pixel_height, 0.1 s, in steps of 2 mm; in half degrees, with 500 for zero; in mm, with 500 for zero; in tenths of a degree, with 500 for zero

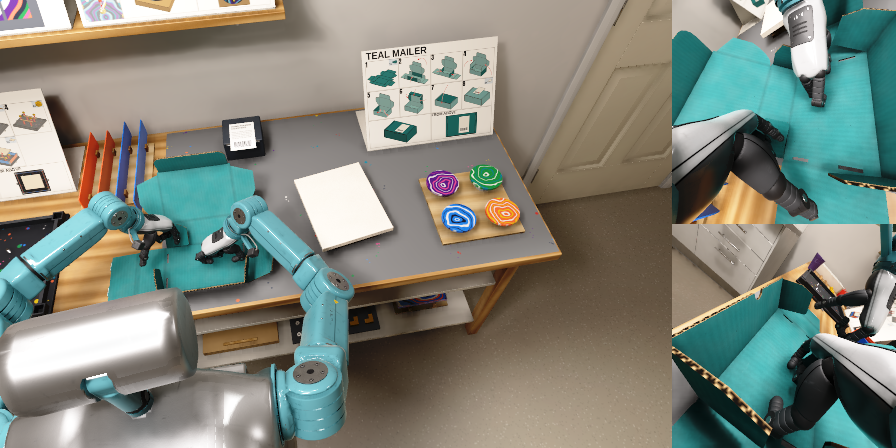R -306 1088 641, 2 100 1, -100 3 -9, 30, tips 16 16 107, 16 78 107, 6 44 74. L -461 1040 652, -15 97 -21, -55 -26 -79, 67, tips 15 12 123, 16 -97 126, 6 -43 74. Base. Camera 1887, 0 82 58, 100 0 0

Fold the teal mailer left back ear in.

R224264394500500497507t501500500i497514505m500500500 L161249423500500500501t500500500i500498500m500500500 B500500500
